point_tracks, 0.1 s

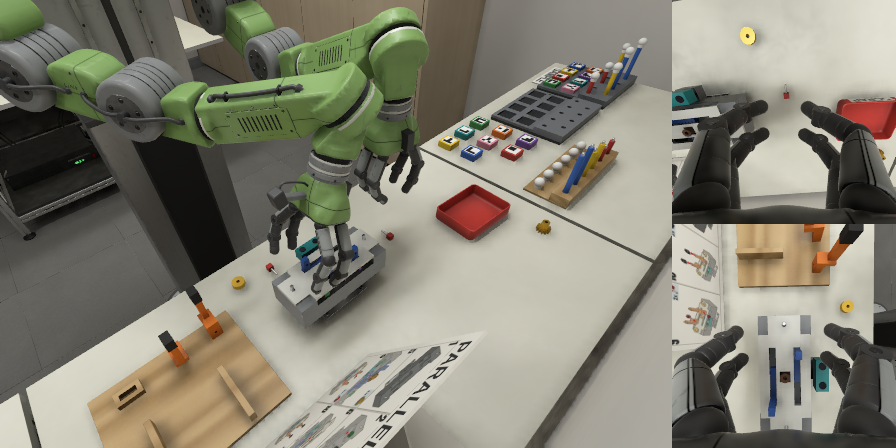R -50 60 597, -25 86 45, -67 -49 56, 90, tips 18 -53 147, 18 53 147, -18 53 147, -18 -53 146. L 98 -69 706, 5 72 69, 84 -41 36, 36, tips 18 26 147, 18 -26 147, -18 -25 147, -18 26 147. Base. Camera 582, -6 -72 -69
0: (321.0, 193.2, 0.543)
1: (325.9, 281.3, 0.566)
2: (282.7, 243.1, 0.628)
3: (0.018, -0.053, 0.147)
4: (0.018, 0.053, 0.147)
5: (-0.018, 0.053, 0.147)
6: (-0.018, -0.053, 0.146)
10: (390.4, 128.3, 0.624)
11: (399.1, 180.4, 0.716)
12: (375.4, 191.5, 0.696)
13: (0.018, 0.026, 0.147)
14: (0.018, -0.026, 0.147)
15: (-0.018, -0.025, 0.147)
16: (-0.018, 0.026, 0.147)
base: (0.000, 0.000, 0.000)

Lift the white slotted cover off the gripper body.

0: (321.8, 200.3, 0.553)
1: (326.5, 286.5, 0.576)
2: (283.8, 248.4, 0.637)
3: (0.018, -0.053, 0.146)
5: (-0.018, 0.053, 0.146)
10: (390.3, 128.3, 0.624)
11: (399.0, 180.5, 0.716)
12: (375.5, 191.6, 0.696)
13: (0.018, 0.025, 0.147)
15: (-0.018, -0.025, 0.146)
16: (-0.018, 0.025, 0.146)
